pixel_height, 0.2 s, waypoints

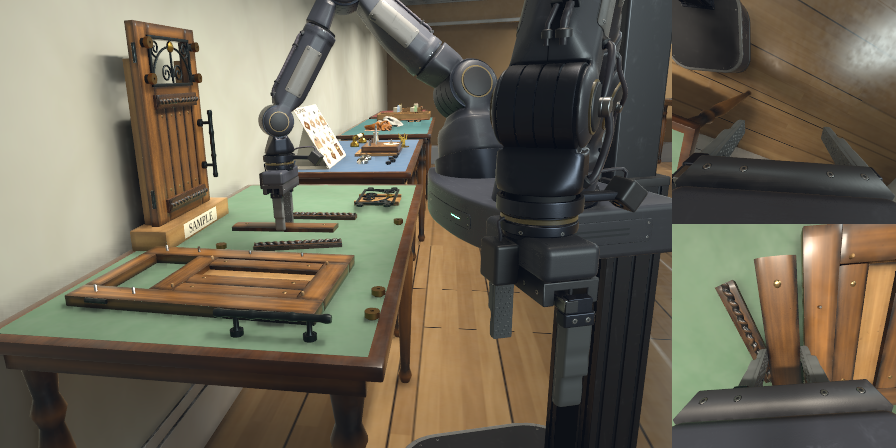R -128 305 1162, 2 100 -1, -24 0 -97, 46. L 169 252 445, 0 100 0, 15 0 -99, 110. Base. Camera 385, -1 26 97, 100 4 0

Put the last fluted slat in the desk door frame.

R278226083500501499497 L529353133 B500500500
